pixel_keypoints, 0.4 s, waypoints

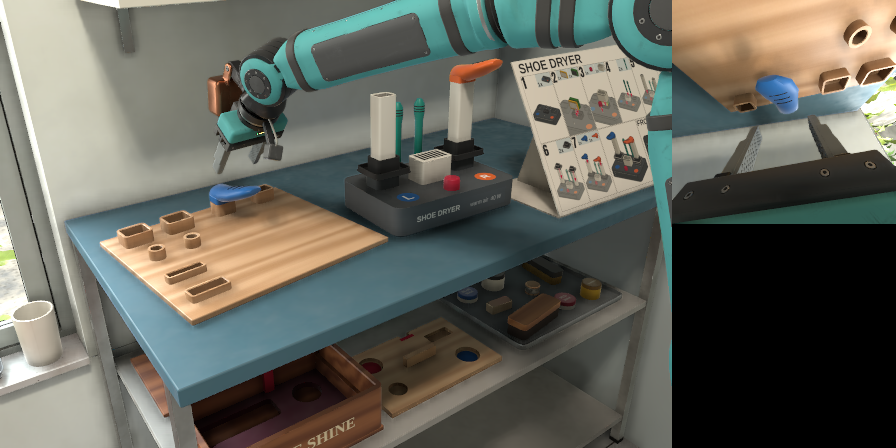R -178 -114 1098, -38 53 76, -75 30 -58, 65. Camera 471, -3 -91 -41

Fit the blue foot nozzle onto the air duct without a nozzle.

R403392558407441553366460553
